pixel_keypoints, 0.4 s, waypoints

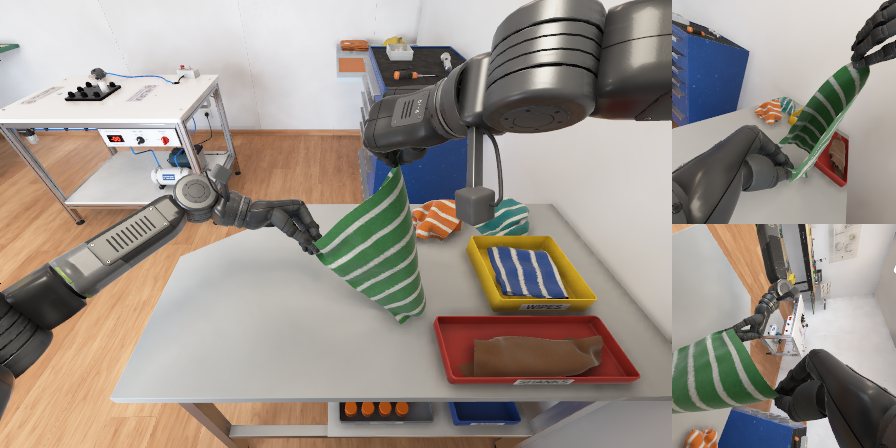R 87 -94 429, 21 13 97, -95 -22 23, 0, tips 13 40 124, 20 49 125, 4 48 126, -13 48 121, -28 49 109. L -38 40 551, 67 74 -4, -62 53 -58, 0, tips 13 -45 125, 20 -52 126, 4 -49 127, -13 -47 121, -27 -49 109. Base. Head 0 40. Camera 573, 0 -73 -68

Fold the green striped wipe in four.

R552342495570421475558415483t504523490i499488495m501493496r500500500l500500500 L416447392458533439466520449t505475490i500517493m501508496r500500500l500500500 B500500500
